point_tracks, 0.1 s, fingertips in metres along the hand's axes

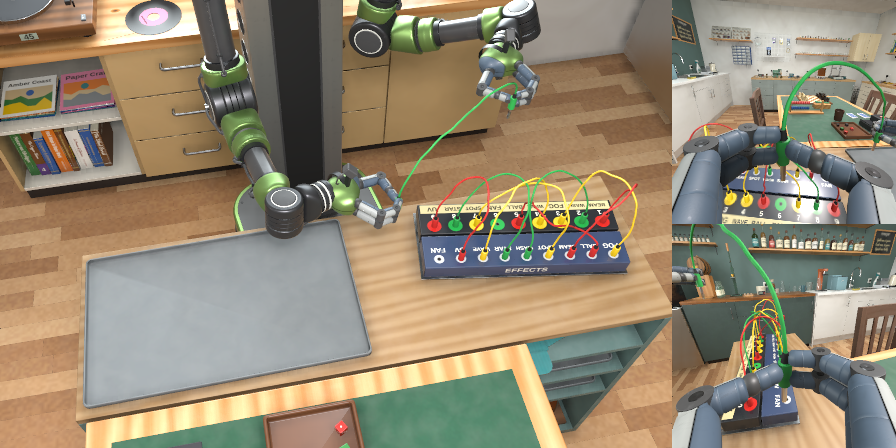R 129 -43 1306, 99 14 6, -7 77 -63, 4, tips 0 -10 126, 12 12 131, -12 11 131. L 357 -243 1335, 10 85 -51, -99 11 -1, 4, tips 0 10 125, 12 -11 130, -12 -11 130. Base. Camera 1269, 0 -59 -81
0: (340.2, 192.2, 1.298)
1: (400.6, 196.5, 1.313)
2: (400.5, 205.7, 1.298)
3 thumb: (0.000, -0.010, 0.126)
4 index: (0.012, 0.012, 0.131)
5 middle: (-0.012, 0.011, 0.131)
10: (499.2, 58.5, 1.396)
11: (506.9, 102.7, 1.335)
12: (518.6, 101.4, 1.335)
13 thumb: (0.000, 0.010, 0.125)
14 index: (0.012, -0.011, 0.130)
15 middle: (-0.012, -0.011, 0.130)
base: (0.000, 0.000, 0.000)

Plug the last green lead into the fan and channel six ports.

0: (345.4, 206.1, 1.333)
1: (404.2, 211.1, 1.347)
2: (404.2, 218.5, 1.334)
3 thumb: (0.000, 0.002, 0.119)
4 index: (0.012, 0.000, 0.123)
5 middle: (-0.012, -0.001, 0.124)
10: (496.6, 70.5, 1.421)
11: (504.9, 114.7, 1.361)
12: (514.6, 113.5, 1.361)
13 thumb: (0.000, -0.006, 0.114)
14 index: (0.012, 0.005, 0.120)
15 middle: (-0.012, 0.004, 0.120)
